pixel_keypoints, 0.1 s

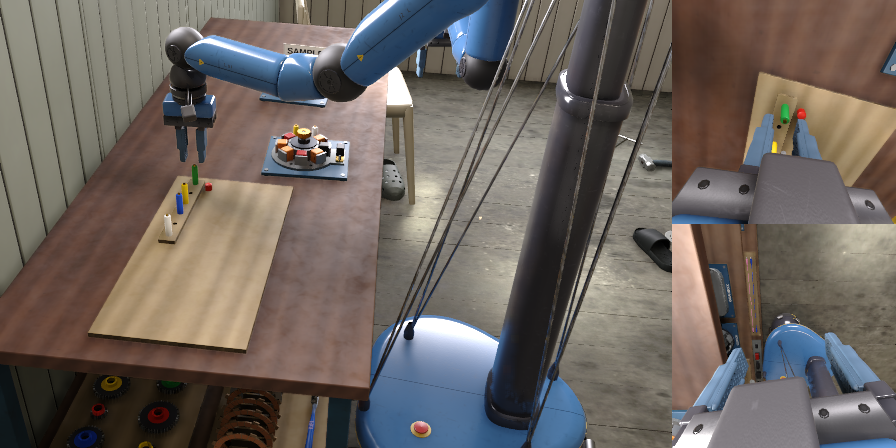R 268 -394 1846, -5 83 55, 99 -2 13, 94. L -290 -141 1451, -5 83 56, 100 5 1, 26. Base. Camera 783, 5 -83 -55

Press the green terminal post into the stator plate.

R608203500 L353313501368397500346394500 B500500500
